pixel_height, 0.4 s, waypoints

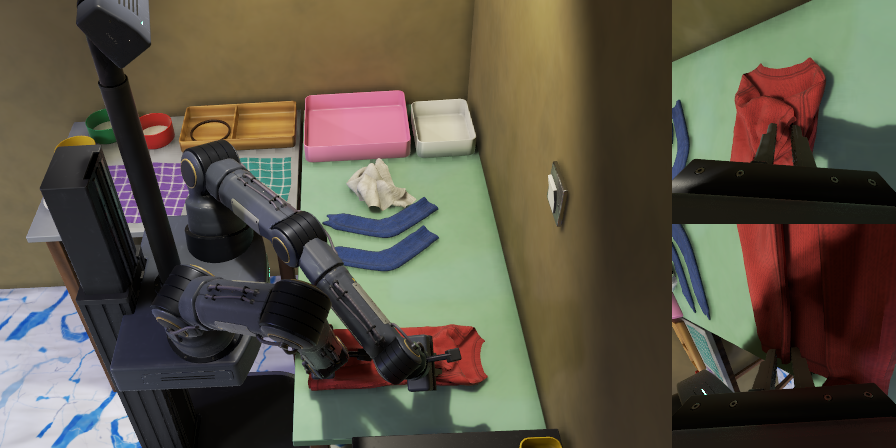R -116 1341 1032, -13 74 66, 0 66 -75, 18. L 136 1331 969, 39 77 50, 2 54 -84, 18. Base. Camera 1368, -4 68 73, 100 6 0

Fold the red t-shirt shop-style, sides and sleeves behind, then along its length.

R321352055483504491512 L430359072479496507515 B500500500
